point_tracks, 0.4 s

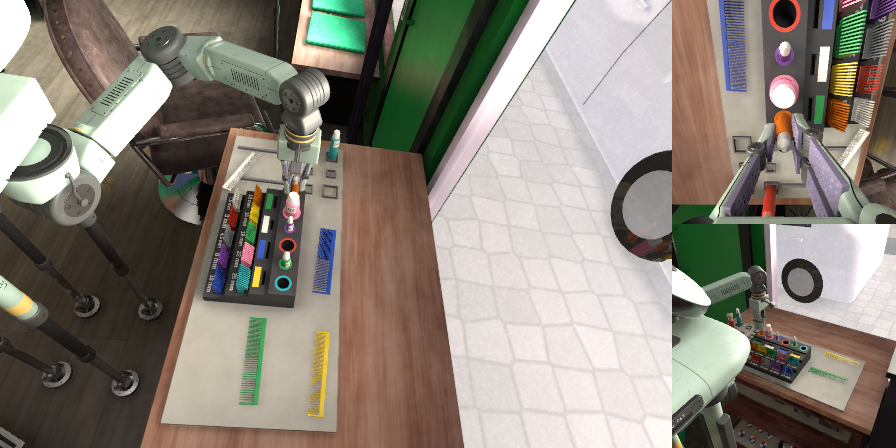R -95 -95 863, -16 56 81, -99 -11 -11, 19. Base. Camera 798, 16 -56 -81
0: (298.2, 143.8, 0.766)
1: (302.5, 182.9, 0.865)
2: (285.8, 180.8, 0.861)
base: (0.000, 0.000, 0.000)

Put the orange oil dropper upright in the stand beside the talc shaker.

0: (298.0, 147.6, 0.774)
1: (301.0, 185.7, 0.873)
2: (287.1, 184.0, 0.869)
